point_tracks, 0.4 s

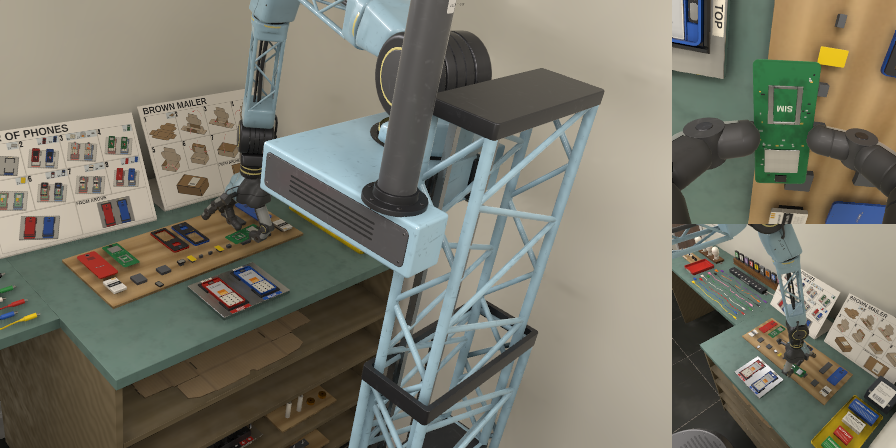R -238 24 1866, -15 85 51, -77 -42 47, 33, tips 0 -30 158, 30 118 162, 0 27 160, -30 118 162. Camera 1022, 13 -86 -49
0: (248.4, 192.2, 1.805)
1: (251.5, 236.4, 1.853)
2: (237.0, 227.7, 1.879)
3: (0.000, -0.030, 0.158)
4: (0.030, 0.118, 0.162)
5: (0.000, 0.027, 0.160)
6: (-0.030, 0.118, 0.162)

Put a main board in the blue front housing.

0: (256.1, 211.4, 1.737)
1: (261.1, 253.3, 1.801)
2: (240.9, 252.4, 1.789)
3: (0.000, -0.029, 0.158)
4: (0.030, 0.120, 0.161)
5: (0.000, 0.025, 0.160)
6: (-0.030, 0.120, 0.161)
